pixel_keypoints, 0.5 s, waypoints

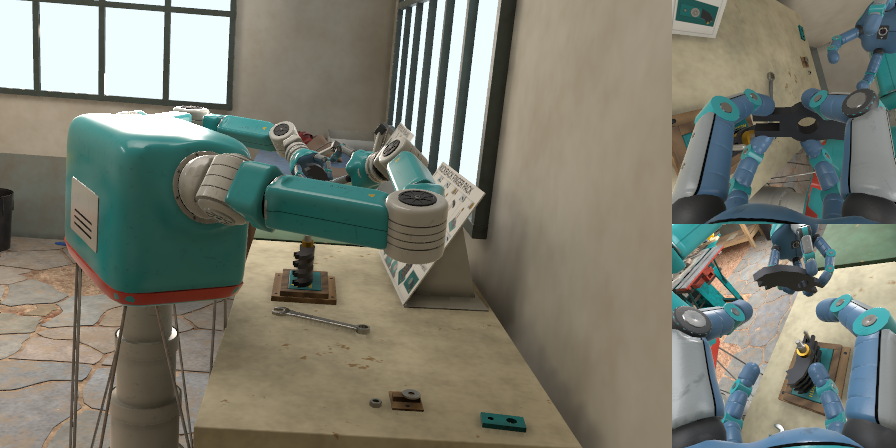R 14 -99 1573, -52 8 85, 39 91 15, 68, tips 0 -40 123, 41 0 123, 0 41 123, -40 0 123. L -29 -84 1722, 44 59 -68, 46 -80 -39, 36, tips 0 27 123, 19 0 122, 0 -22 122, -30 0 123. Base. Camera 549, 8 -97 -23

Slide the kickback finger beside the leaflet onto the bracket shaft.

R543397474505435476532478452t500499500i500500500m500500500r500500500 L463391462479458489468468492t500483493i477500487m500524488r525500489 B500500500
